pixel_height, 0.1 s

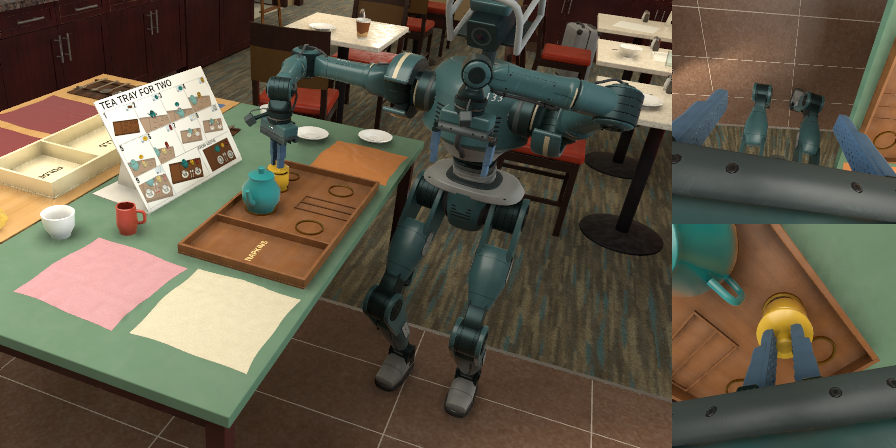R -103 722 1598, 0 100 0, -65 0 76, 16. L 319 551 1285, 0 100 0, -87 0 50, 110. Base. Camera 810, 4 49 87, 100 -8 0

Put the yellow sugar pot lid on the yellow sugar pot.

R277162085500500500496 B500500500
